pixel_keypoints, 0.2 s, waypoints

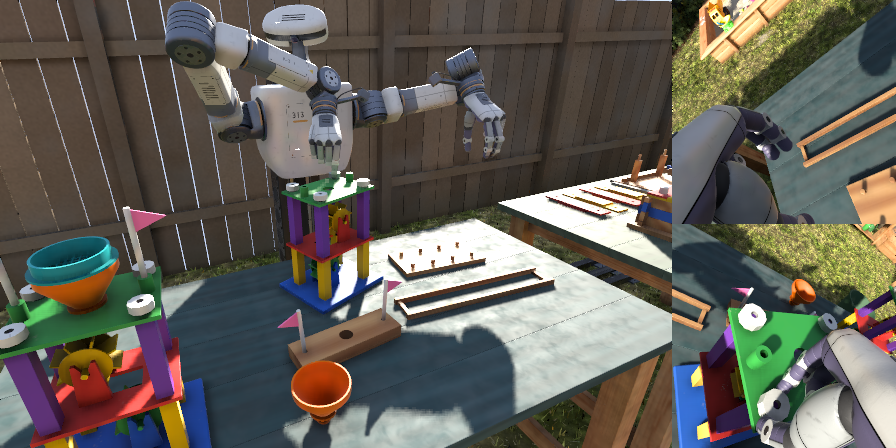R -6 -130 951, 3 92 40, 6 39 -92, 14, tips 19 26 124, 15 65 126, 7 45 62, -11 43 56, -22 42 51. L 364 -191 984, 3 92 39, -39 -35 85, 60, tips 15 -9 124, 24 -84 125, 6 -84 125, -10 -40 66, -22 -40 59. Base. Camera 529, -4 -92 -40

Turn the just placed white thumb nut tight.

R495347500496419493498422507t499514496i502486496m500499501r500499500l500500500 L646314500631383497651392503t500500500i500499500m500500500r500500499l500500500 B500500500
